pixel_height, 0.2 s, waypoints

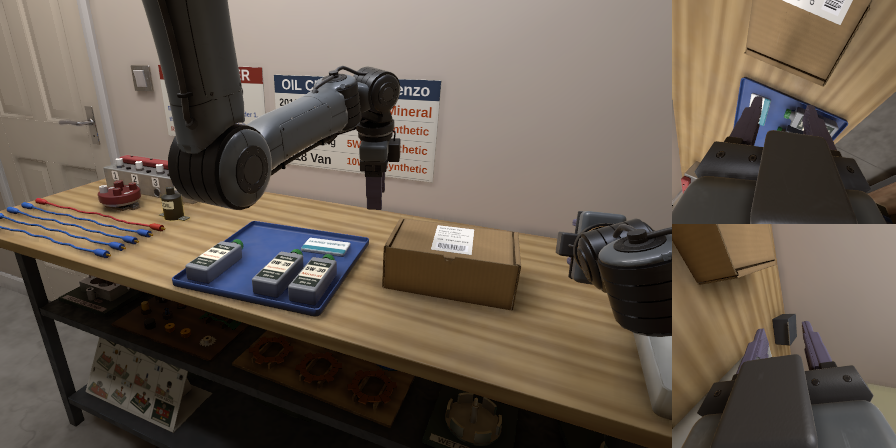R 382 295 615, 32 34 88, 11 -94 33, 50. L 79 287 826, 6 99 16, -18 17 -97, 60. Base. Camera 468, 0 39 92, 100 0 0

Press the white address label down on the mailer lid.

R580242173 L374193181500500500500 B500500500
